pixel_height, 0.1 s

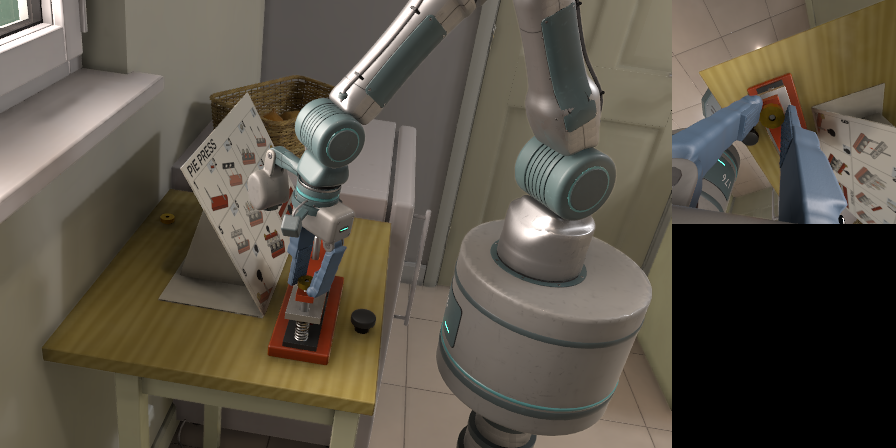R 8 565 862, -8 100 6, -74 -10 67, 28. Base. Camera 710, 5 47 88, 99 -11 0

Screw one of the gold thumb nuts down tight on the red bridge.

R299277144501502501490 B500500500
